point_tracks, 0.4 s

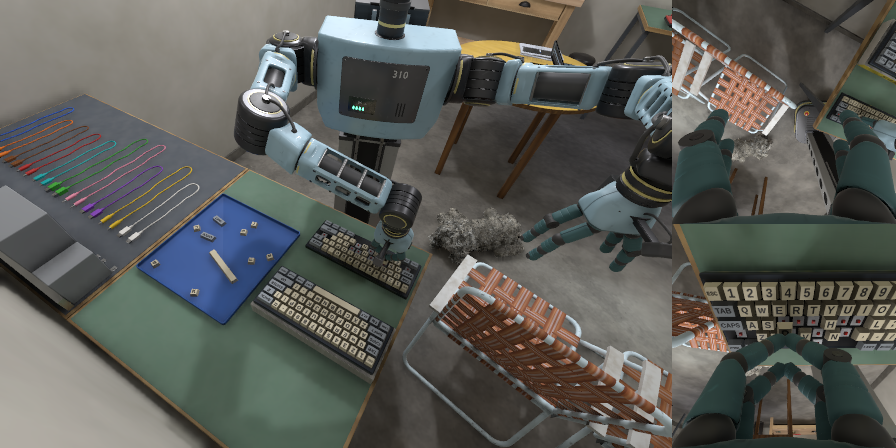R 138 65 766, 7 44 89, -87 -41 27, 0, tips 19 -5 131, 19 8 131, -19 6 131, -19 -5 131. L 392 44 500, -6 64 77, -99 -14 4, 112, tips 19 66 131, 19 -66 131, -19 -66 131, -19 66 131. Base. Camera 688, 6 -64 -77
0: (394.0, 228.6, 0.659)
1: (392.8, 250.5, 0.763)
2: (385.6, 247.0, 0.769)
3: (0.019, -0.005, 0.131)
4: (0.019, 0.008, 0.131)
5: (-0.019, 0.006, 0.131)
6: (-0.019, -0.005, 0.131)
10: (629.9, 198.8, 0.408)
11: (531.0, 243.8, 0.503)
12: (612.0, 254.8, 0.498)
13: (0.019, 0.066, 0.131)
14: (0.019, -0.066, 0.131)
15: (-0.019, -0.066, 0.131)
16: (-0.019, 0.066, 0.131)
base: (0.000, 0.000, 0.000)

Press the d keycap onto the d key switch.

0: (393.0, 230.5, 0.663)
1: (392.0, 252.1, 0.768)
2: (384.9, 248.7, 0.773)
3: (0.019, 0.002, 0.128)
4: (0.019, -0.004, 0.125)
5: (-0.019, -0.006, 0.126)
6: (-0.019, 0.007, 0.125)
10: (630.1, 199.0, 0.408)
11: (531.2, 243.9, 0.503)
12: (612.1, 254.9, 0.498)
